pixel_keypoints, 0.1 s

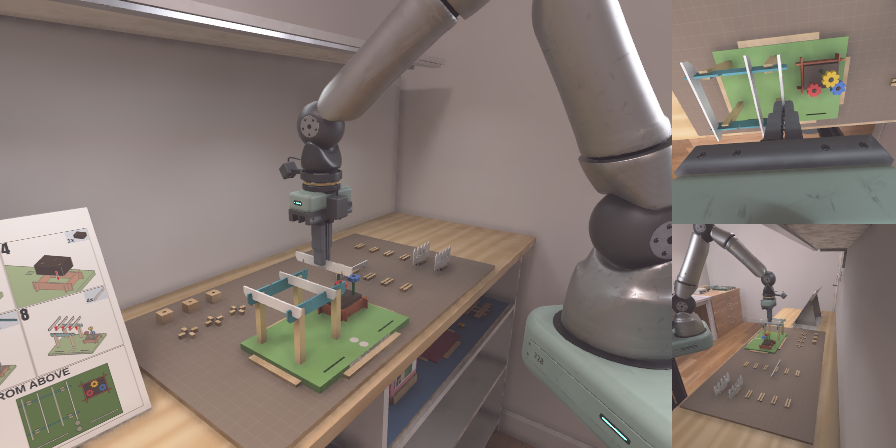R -24 58 706, 0 96 28, 64 -21 74, 2. Base. Camera 1202, 0 -96 -27

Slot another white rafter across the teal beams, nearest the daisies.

R485455504482557505488553500 B500500500
